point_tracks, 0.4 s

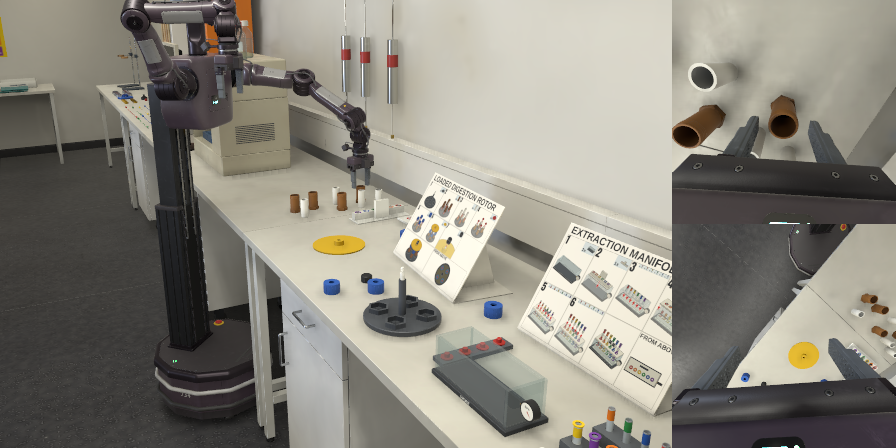R -343 -432 2171, 2 95 32, 35 -31 88, 110. L 103 -167 2770, 2 95 32, 78 -22 59, 62. Base. Camera 810, -2 -95 -32
0: (227.4, 53.3, 2.132)
1: (220.2, 93.8, 2.114)
2: (239.7, 88.5, 2.228)
10: (359.4, 154.9, 2.731)
11: (367.0, 181.3, 2.794)
12: (352.2, 184.9, 2.746)
base: (0.000, 0.000, 0.000)

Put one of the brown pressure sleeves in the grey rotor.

0: (227.4, 53.3, 2.133)
1: (220.2, 93.7, 2.114)
2: (239.6, 88.4, 2.229)
10: (359.3, 157.8, 2.734)
11: (367.0, 184.0, 2.797)
12: (352.2, 187.7, 2.749)
